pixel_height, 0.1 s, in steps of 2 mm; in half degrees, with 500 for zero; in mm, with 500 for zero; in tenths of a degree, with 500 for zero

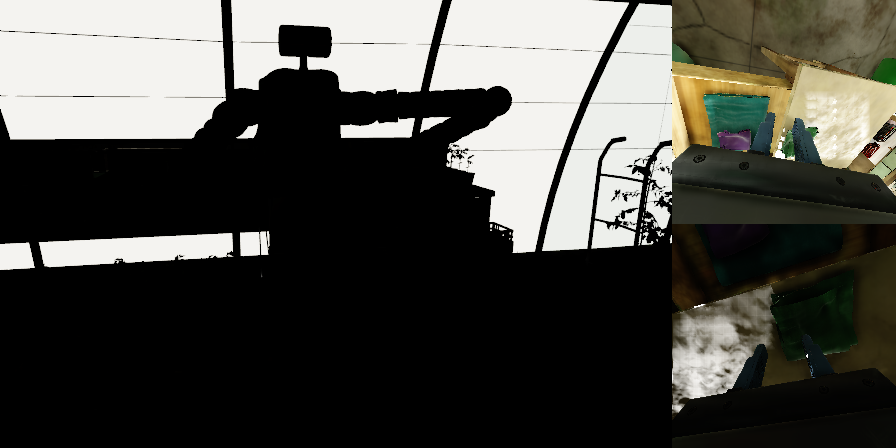R 38 412 1323, 2 100 1, 98 -2 18, 49. L 266 310 1552, -3 93 -35, 21 -34 -92, 26. Base. Camera 1282, 0 23 97, 100 -1 0

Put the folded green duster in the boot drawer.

R349261428500503500500 L413208486500500500500 B500500500
